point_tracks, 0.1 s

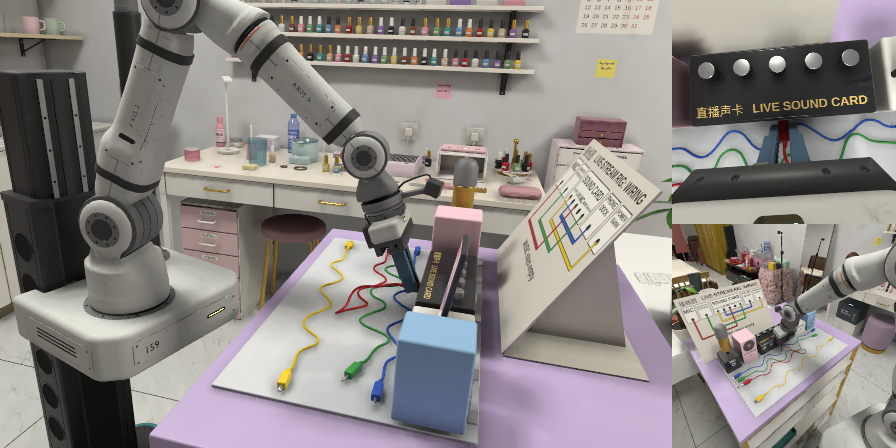R 124 96 835, 34 92 20, -27 30 -91, 13. Camera 412, 3 -95 -32
0: (386.6, 214.3, 0.812)
1: (411.4, 277.2, 0.850)
2: (408.7, 285.2, 0.820)

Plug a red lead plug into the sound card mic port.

0: (386.6, 214.4, 0.812)
1: (412.2, 275.1, 0.859)
2: (407.9, 287.7, 0.812)
